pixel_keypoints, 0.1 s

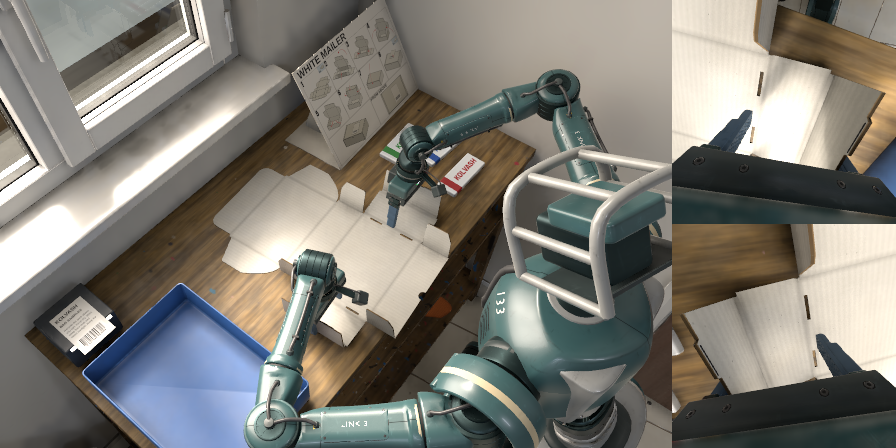R 157 -33 1453, -7 66 75, -56 60 -58, 86. L -23 185 1294, 6 50 86, -55 74 -40, 85. Base. Camera 1185, 0 -59 -81

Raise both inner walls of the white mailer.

R576411492574457487554487482 L480593481475651492503586483 B500500500
